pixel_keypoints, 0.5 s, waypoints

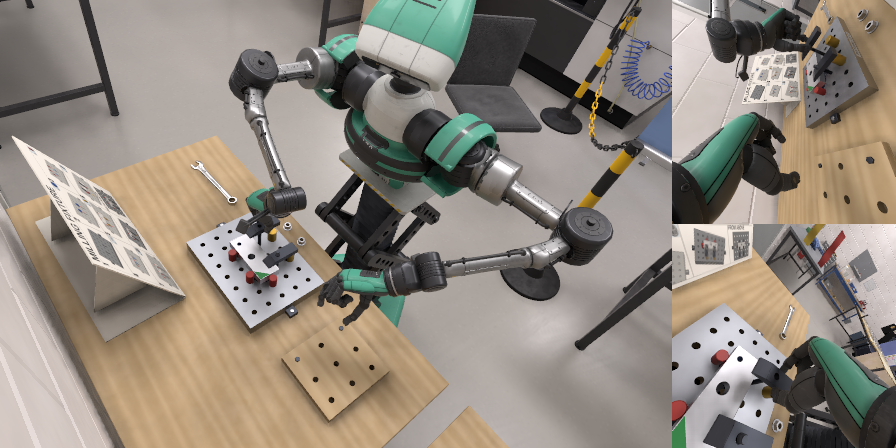R -184 -1 1116, -3 55 83, -63 -66 41, 13, tips 16 26 124, 16 64 125, 7 45 63, -10 42 56, -22 41 51. L -3 182 938, -53 78 32, 82 57 -4, 32, tips 15 -14 124, 15 -79 125, 6 -44 74, -10 -40 66, -21 -39 60. Base. Camera 970, 14 -65 -75

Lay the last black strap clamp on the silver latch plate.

R419458500429502505424494500t501513496i501488497m500500500r500500500l500500500 L529563500507637500489617500t500499500i500500500m500500500r500500500l500500500 B500500500
